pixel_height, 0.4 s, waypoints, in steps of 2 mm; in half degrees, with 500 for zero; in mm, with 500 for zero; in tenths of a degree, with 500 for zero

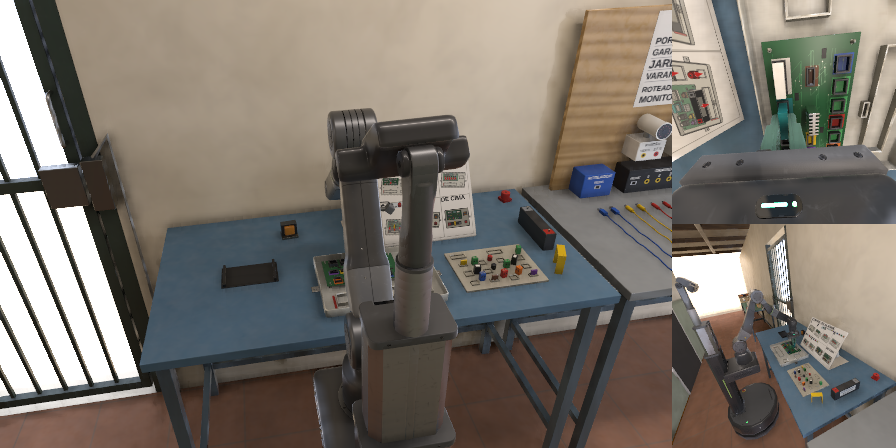R 44 898 1289, -1 100 0, 17 0 -99, 11. Base. Camera 1771, -2 53 85, 100 3 0

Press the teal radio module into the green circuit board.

R359253431500500500489 B500500500
